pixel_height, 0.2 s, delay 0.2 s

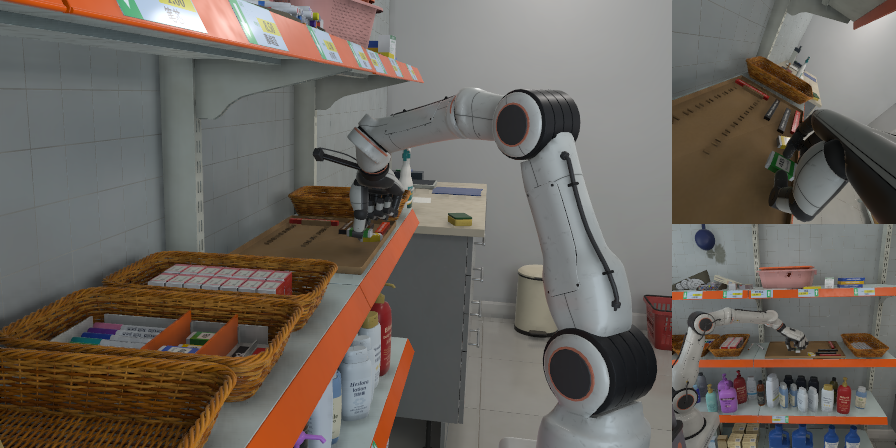R 64 320 1515, -9 98 16, 25 -13 96, 12, tips 24 42 154, 25 88 156, 9 63 90, -14 60 80, -31 59 72. Base. Camera 357, 0 19 98, 100 -1 0

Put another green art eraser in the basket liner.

R347231061495499499488t501508497i501493498m500500500r500501500l501499501 B500500500
